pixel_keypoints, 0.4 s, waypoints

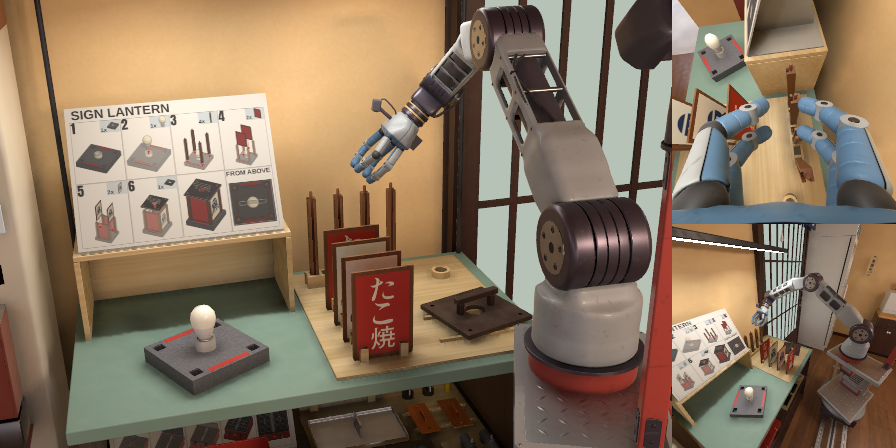R 62 -120 1827, -67 73 13, -15 -31 94, 31, tips 19 -23 146, 18 24 147, -18 23 146, -18 -23 146. Base. Camera 1621, -3 -93 -36

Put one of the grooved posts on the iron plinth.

R578388529542446526536438522t500500500i500500500m500501500r500500500
